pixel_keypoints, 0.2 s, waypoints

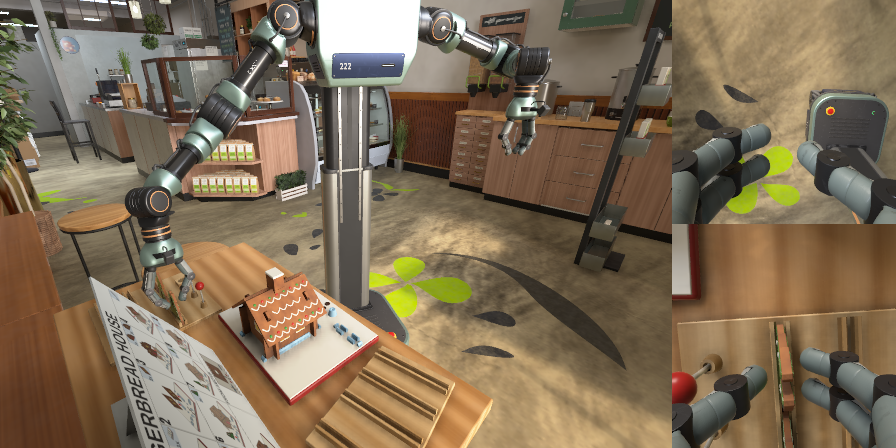R -390 178 779, 12 97 23, -73 24 -64, 22, tips 0 -20 145, 12 19 147, -12 19 147. L 531 -223 972, 2 91 42, -96 13 -24, 17, tips 0 18 146, 12 -17 147, -12 -17 146. Base. Camera 546, -2 -91 -42

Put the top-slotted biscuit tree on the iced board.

R326539502344606497330614504t500507498i500494498m500494498 L684324501669388499681387502t500501500i500500500m500499500 B500500500
